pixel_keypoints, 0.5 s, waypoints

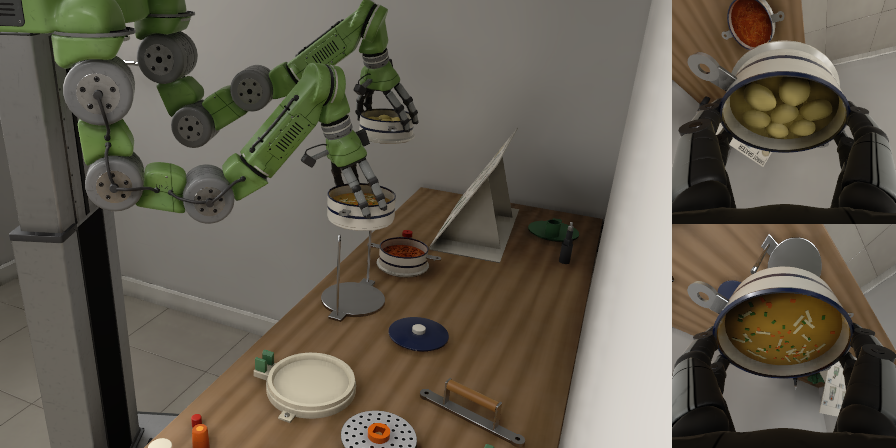R 52 -58 1308, 31 83 47, -33 -37 87, 126, tips 19 -75 145, 18 74 145, -18 75 145, -18 -75 145. L 126 -263 1531, 21 74 64, -76 -28 58, 124, tips 19 70 147, 18 -69 148, -18 -69 148, -18 70 147. Base. Camera 724, 3 -92 -39

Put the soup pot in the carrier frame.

R503411535531500539509467530t498537506i503450505m503446505r503548506 L542274499529332497571346502t498465504i503556501m503554502r503444501 B500500500
